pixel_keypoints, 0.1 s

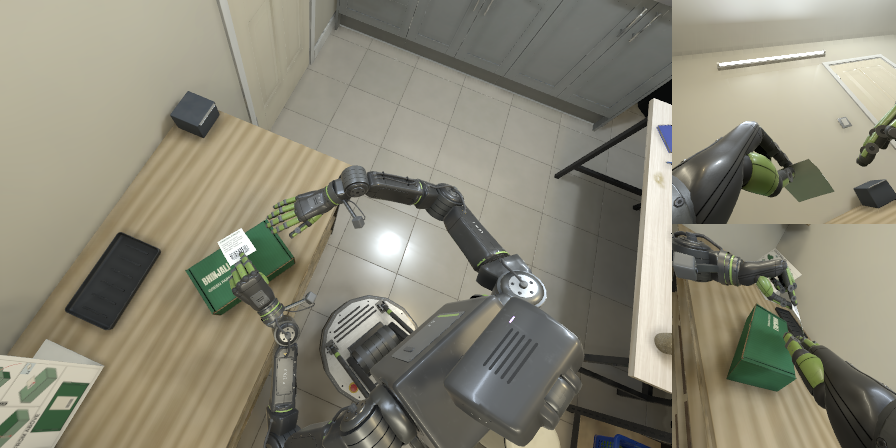R -95 -1 925, -28 37 89, -91 21 -37, 29, tips 55 104 74, 27 144 97, 5 153 102, -18 145 97, -40 123 85. L -243 86 808, -54 -71 45, 18 43 89, 0, tips 16 -38 124, 17 -48 125, 6 -45 63, -10 -43 56, -22 -42 51. Base. Camera 1885, 9 -32 -94

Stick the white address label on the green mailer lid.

R461463470468486476448490480t500500500i500500500m500500500r500501500 L427605518409552517407549517t503489496i502509496m500500500r500500500l500500500 B500500500
